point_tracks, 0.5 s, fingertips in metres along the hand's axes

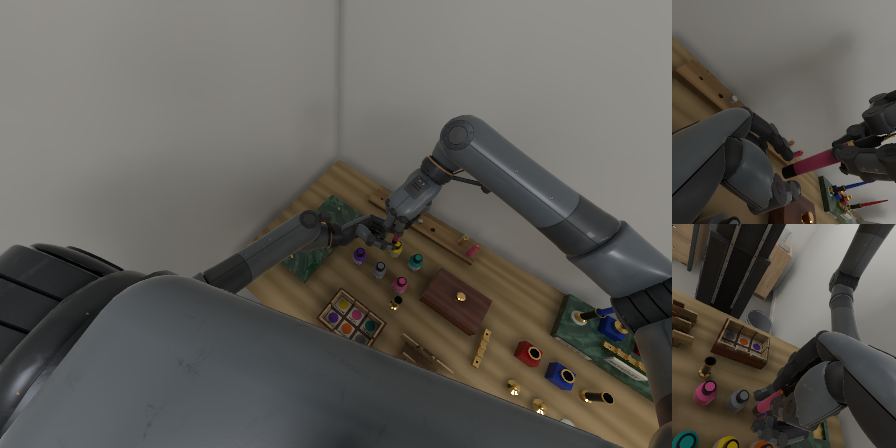R 151 7 594, -1 52 86, -84 46 -29, 6, tips 17 35 123, 24 57 124, 6 58 124, -14 43 57. L 144 41 661, 87 44 -24, -48 58 -66, 12, tips 17 -26 123, 25 -67 124, 6 -43 74, -13 -40 66. Base. Head 20 60. Camera 730, 0 -50 -87
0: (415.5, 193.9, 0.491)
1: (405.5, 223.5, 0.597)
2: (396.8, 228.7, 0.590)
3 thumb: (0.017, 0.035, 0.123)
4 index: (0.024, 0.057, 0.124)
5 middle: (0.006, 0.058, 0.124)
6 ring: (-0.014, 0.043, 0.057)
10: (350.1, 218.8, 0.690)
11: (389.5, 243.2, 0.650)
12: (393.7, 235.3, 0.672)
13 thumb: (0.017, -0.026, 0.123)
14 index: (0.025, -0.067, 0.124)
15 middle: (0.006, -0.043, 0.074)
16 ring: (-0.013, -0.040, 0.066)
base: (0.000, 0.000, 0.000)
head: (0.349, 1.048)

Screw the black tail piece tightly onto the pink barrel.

0: (415.4, 193.4, 0.491)
1: (404.6, 224.1, 0.596)
2: (397.9, 228.2, 0.590)
3 thumb: (0.017, 0.043, 0.121)
4 index: (0.024, 0.055, 0.124)
5 middle: (0.006, 0.052, 0.122)
6 ring: (-0.013, 0.043, 0.057)
10: (350.1, 218.7, 0.690)
11: (389.7, 242.7, 0.652)
12: (393.4, 235.8, 0.670)
13 thumb: (0.017, -0.030, 0.123)
14 index: (0.025, -0.064, 0.124)
15 middle: (0.006, -0.044, 0.074)
head: (0.347, 1.046)
